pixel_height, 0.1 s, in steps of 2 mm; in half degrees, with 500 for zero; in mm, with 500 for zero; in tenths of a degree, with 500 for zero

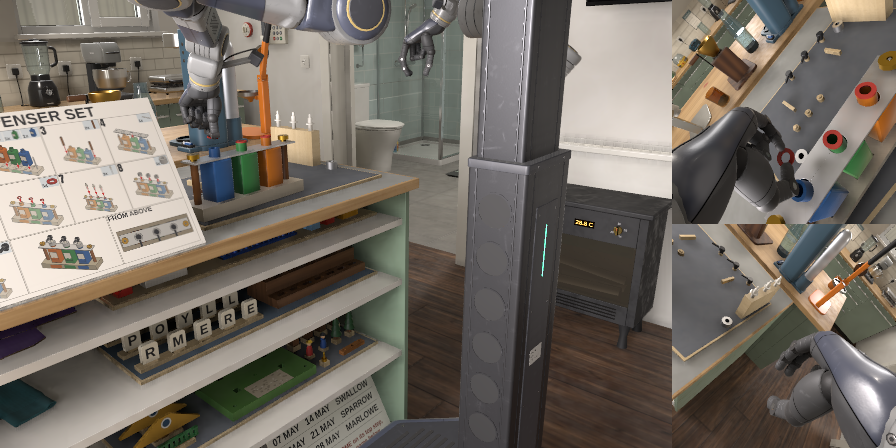R 218 101 1598, 0 100 0, -87 0 49, 34, tips 15 22 124, 24 72 126, 6 71 125, -10 40 66, -21 39 59. L -276 207 1221, -1 100 0, 43 0 -90, 8, tips 18 -30 107, 18 -62 108, 6 -44 65, -10 -42 57, -22 -41 52. Base. Camera 1247, -1 32 95, 100 3 0

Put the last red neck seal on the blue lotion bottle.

R416070573500500500501t500500500i500500500m500500500r500500500l500500499 L211142519500500499492t500498498i501504498m500500500r500500500l501501501 B500500500
